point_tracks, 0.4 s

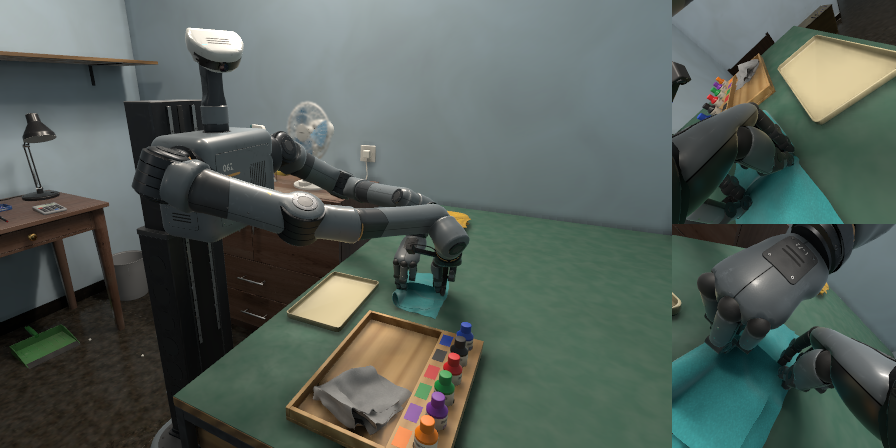R 280 180 1068, 1 95 32, 30 -31 90, 0, tips 19 55 120, 26 69 124, 6 42 122, -13 40 59. L 186 168 1103, 0 95 33, 42 -30 86, 0, tips 16 -38 124, 24 -52 125, 6 -51 125, -13 -41 57. Base. Camera 536, 0 -95 -33
0: (441.1, 248.3, 1.029)
1: (437.3, 290.7, 1.059)
2: (437.8, 287.3, 1.077)
3: (0.019, 0.055, 0.120)
4: (0.026, 0.069, 0.124)
5: (0.006, 0.042, 0.122)
6: (-0.013, 0.040, 0.059)
10: (403.3, 242.9, 1.063)
11: (402.0, 281.0, 1.111)
12: (400.0, 284.0, 1.094)
13: (0.016, -0.038, 0.124)
14: (0.024, -0.052, 0.125)
15: (0.006, -0.051, 0.125)
16: (-0.013, -0.041, 0.057)
base: (0.000, 0.000, 0.000)

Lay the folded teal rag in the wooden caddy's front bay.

0: (442.8, 235.2, 1.016)
1: (438.8, 278.6, 1.045)
2: (439.3, 275.4, 1.063)
3: (0.019, 0.061, 0.116)
4: (0.025, 0.065, 0.123)
5: (0.006, 0.038, 0.120)
6: (-0.013, 0.041, 0.057)
10: (404.2, 230.7, 1.053)
11: (402.7, 269.5, 1.101)
12: (400.7, 272.4, 1.084)
13: (0.019, -0.058, 0.117)
14: (0.023, -0.040, 0.121)
15: (0.006, -0.041, 0.120)
16: (-0.013, -0.042, 0.057)
